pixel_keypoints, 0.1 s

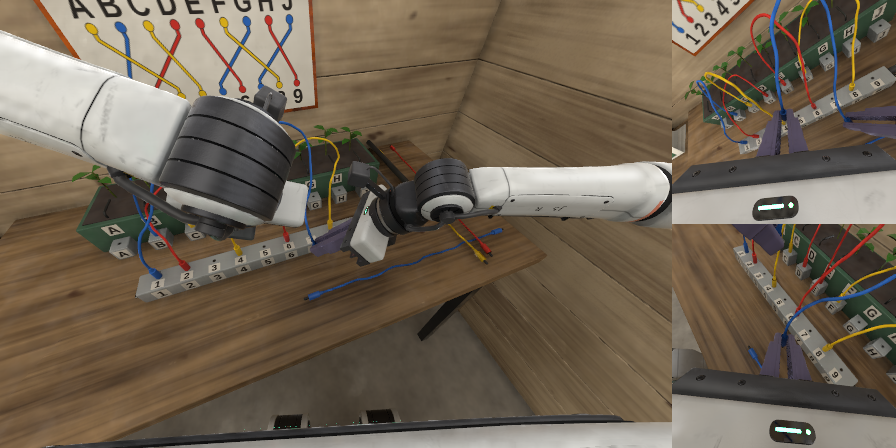R -33 45 456, -63 33 70, 34 -70 64, 11. L -148 -20 381, -33 6 94, 94 14 32, 11. Base. Camera 463, 0 -67 -74

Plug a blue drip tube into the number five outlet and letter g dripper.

R531491453482526463486515450 L406460479417478482405476491 B500500500
